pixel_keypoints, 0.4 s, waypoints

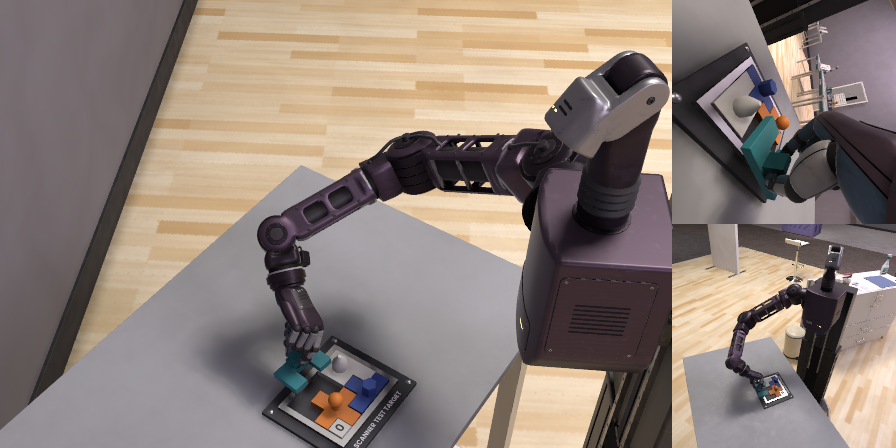R -66 218 1524, -27 92 30, 73 40 -56, 7, tips 14 25 104, 13 53 105, 6 38 53, -9 36 47, -18 35 43. Base. Camera 1282, -1 -72 -69

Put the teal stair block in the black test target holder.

R483624488464720485473728488t501511497i501490497m500500500r500500500l500500500 B500500500
